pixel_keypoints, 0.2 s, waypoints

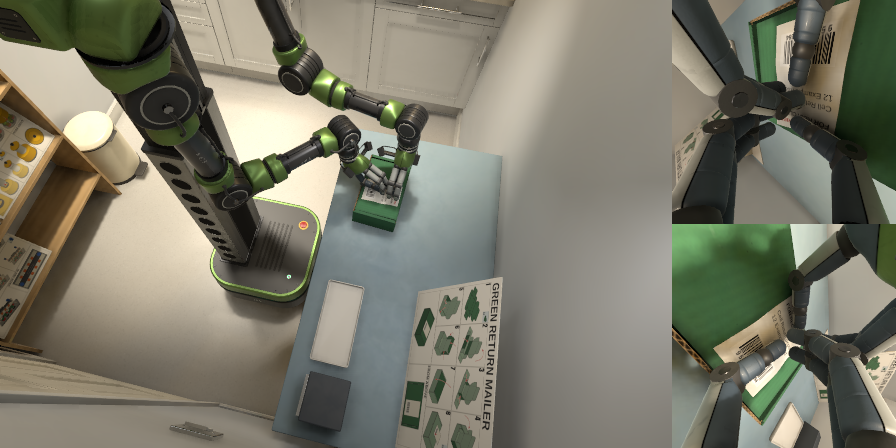R 136 -110 1274, 68 61 40, 54 -5 -84, 1, tips 0 -6 143, 12 12 147, -12 12 146. L 179 -93 1261, -22 91 35, 32 -28 91, 14, tips 0 16 144, 12 -16 147, -12 -16 146. Base. Camera 2105, 1 -41 -91

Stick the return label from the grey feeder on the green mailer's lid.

R512407506535447509541445503t500491504i500500500m500500500 L569401507560453517556460496t500530505i500500500m500501500 B500500500
